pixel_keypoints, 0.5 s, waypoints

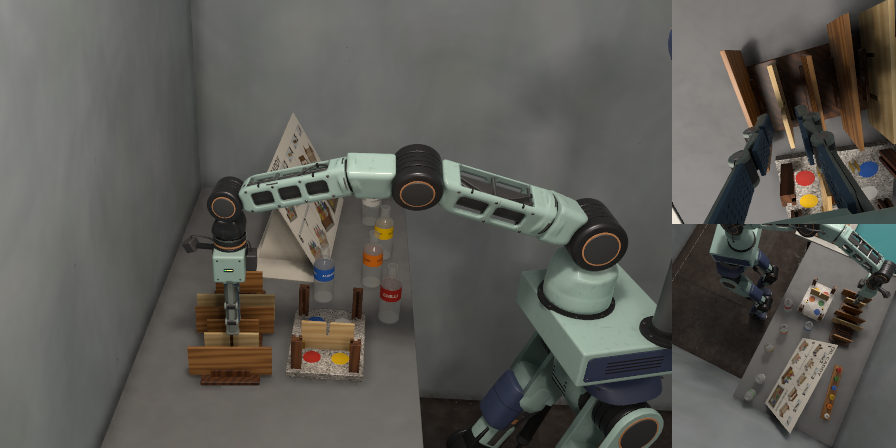R -209 194 1597, -3 86 51, -4 -51 86, 30. Base. Camera 1110, 4 -86 -51

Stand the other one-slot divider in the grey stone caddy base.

R393593513
